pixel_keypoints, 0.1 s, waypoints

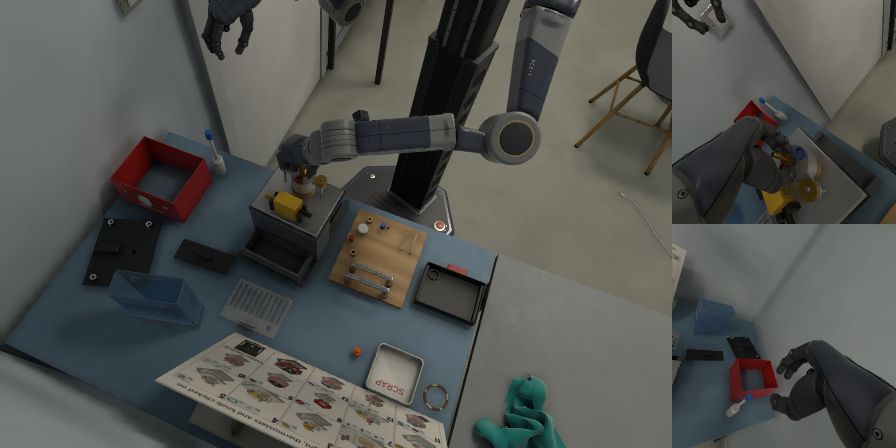R -229 -372 944, -25 58 77, -80 32 -50, 29, tips 15 24 124, 24 69 126, 7 69 125, -10 40 66, -21 39 60. L -76 -127 1020, -3 49 87, 75 59 -30, 20, tips 14 -29 125, 24 -64 126, 6 -64 125, -10 -40 64, -22 -40 57. Base. Camera 1068, 4 -48 -88

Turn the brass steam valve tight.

R397158500404236502380242499t500500500i500501499m501501500r500500500l500500500 L465366500473418505459414496t500500500i500500500m500501499r500500502l500500501 B500500500
